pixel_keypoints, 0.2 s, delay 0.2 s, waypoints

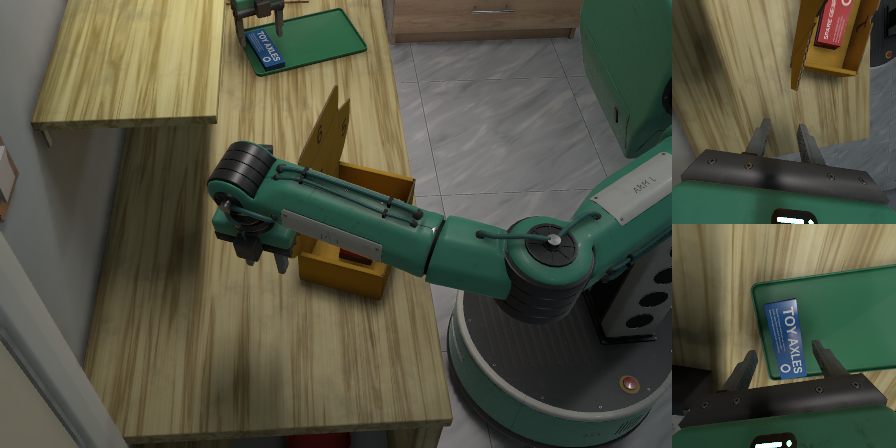R -174 -436 1629, 0 63 78, 91 -32 26, 80. L -103 54 1049, 6 53 84, 95 23 -21, 40. Base. Camera 1048, 0 -63 -78

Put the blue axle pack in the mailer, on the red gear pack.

R421154502409228504443214501 L418488500449560500412545500 B500500500
